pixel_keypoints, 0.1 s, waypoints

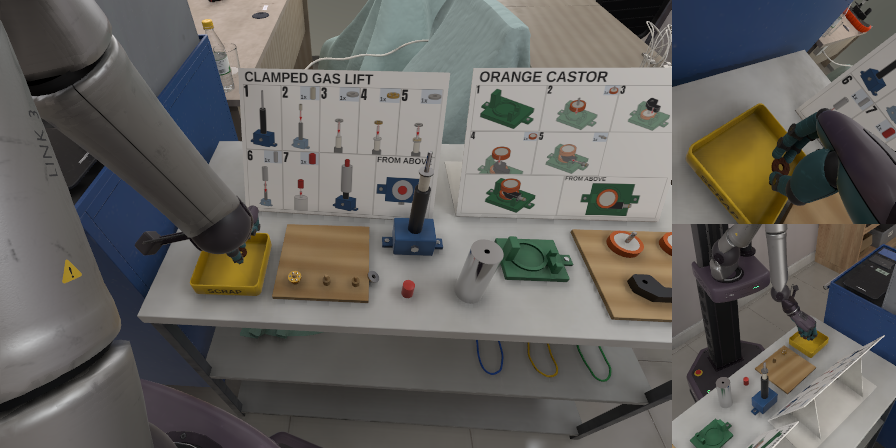R -185 51 670, 3 64 77, -27 -74 62, 15, tips 14 31 124, 23 60 125, 6 63 125, -10 43 56, -22 42 51. Camera 594, -3 -66 -75

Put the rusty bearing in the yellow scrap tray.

R390499551406563551405551537t501509497i500497500m500494498r500499500l501499501
